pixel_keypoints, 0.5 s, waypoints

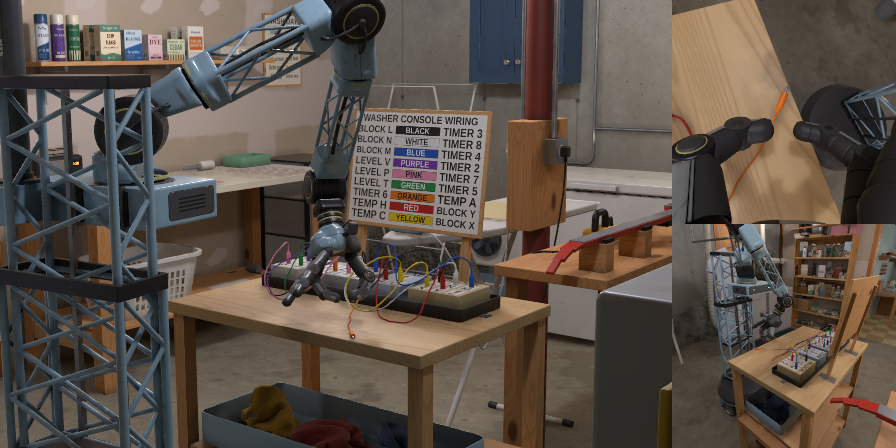R 19 170 2241, 16 92 -35, -90 -1 -44, 20, tips 0 -23 158, 30 125 157, 0 20 160, -30 125 157. Base. Camera 607, -1 -99 -16

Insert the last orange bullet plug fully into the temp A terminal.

R511590507525652486505650490t500500500i500500500m500500500r500500500 B500500500
